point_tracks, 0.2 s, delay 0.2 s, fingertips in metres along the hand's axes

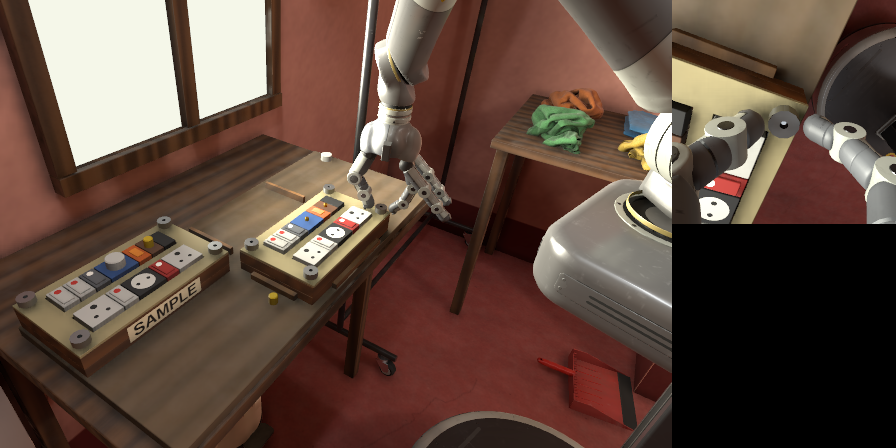R 94 -46 917, -7 82 57, 97 19 -16, 29, tips 0 -27 176, 30 125 157, 0 25 179, -30 125 157. Camera 566, 7 -82 -57
0: (388.9, 146.0, 0.849)
1: (369.3, 198.1, 0.921)
2: (393.0, 202.5, 0.913)
3 thumb: (0.000, -0.027, 0.176)
4 index: (0.030, 0.125, 0.157)
5 middle: (0.000, 0.025, 0.179)
6 ring: (-0.030, 0.125, 0.157)

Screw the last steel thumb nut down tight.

0: (388.4, 147.8, 0.852)
1: (369.2, 199.8, 0.923)
2: (392.2, 203.9, 0.916)
3 thumb: (0.000, -0.025, 0.176)
5 middle: (0.000, 0.023, 0.179)
